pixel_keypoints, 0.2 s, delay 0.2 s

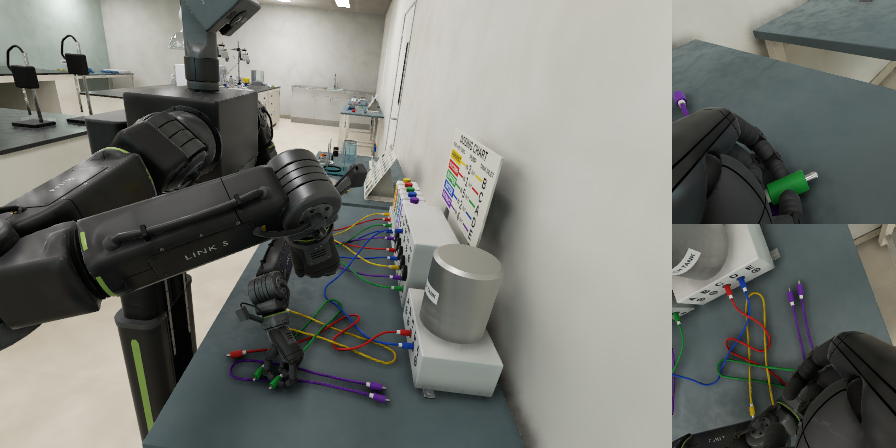R -31 32 560, -22 -11 97, 33 93 18, 11, tips 14 23 90, 15 56 92, 5 36 63, -9 34 55, -18 33 50. L -126 339 740, -30 95 2, -87 -28 42, 2, tips 15 -28 90, 16 -49 91, 5 -37 53, -8 -34 48, -18 -34 43. Base. Camera 628, 9 -91 -41

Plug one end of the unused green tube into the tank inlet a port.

R495551501475512500483543501t500500499i500500500m500500499r500500500l501500499 L457637481437716480443722483t501489495i502510494m500500500r499499499l500499500 B500500500
